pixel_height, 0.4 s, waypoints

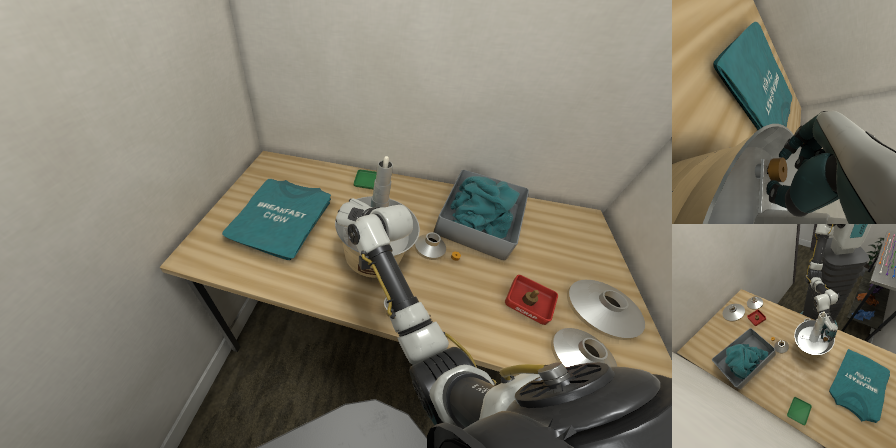R 47 605 578, 13 83 54, -89 -14 44, 15, tips 15 25 124, 15 68 125, 7 43 74, -10 40 66, -21 39 60. Base. Head -23 46. Camera 751, 0 72 70, 100 0 0

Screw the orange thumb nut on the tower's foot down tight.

R352225146501487500485t501512497i501488497m500500498r500500498l500500498 B500500500 E500500
